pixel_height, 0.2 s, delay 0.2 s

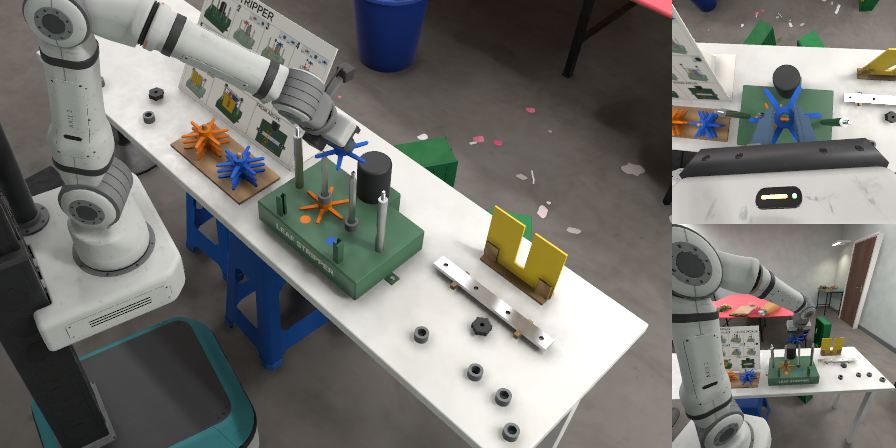R 21 972 1058, 33 84 43, 79 1 -61, 27. Base. Camera 1252, 1 75 66, 100 -1 0

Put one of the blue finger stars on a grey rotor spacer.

R353154262499518499492 B500500500
